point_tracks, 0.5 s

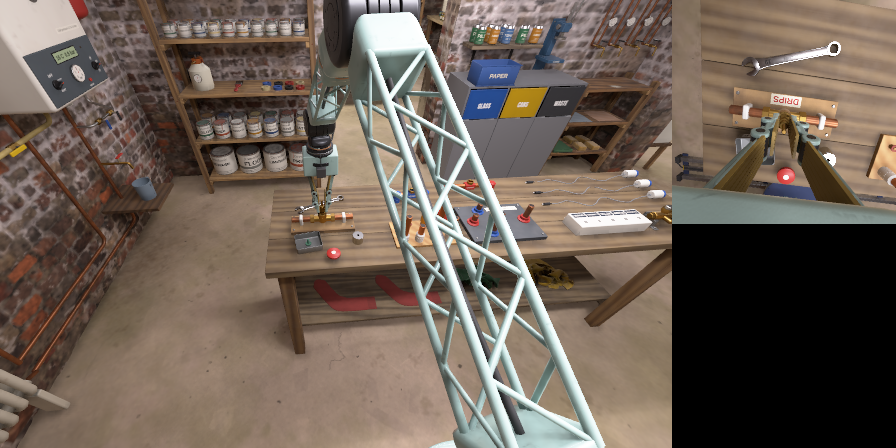R -55 -72 1117, 0 73 68, 100 -6 7, 18. Camera 815, 0 -73 -68
0: (320.0, 179.2, 1.035)
1: (316.1, 204.9, 1.115)
2: (325.8, 204.4, 1.118)

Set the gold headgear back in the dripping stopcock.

0: (320.0, 180.5, 1.039)
1: (318.5, 205.7, 1.121)
2: (323.5, 205.9, 1.120)
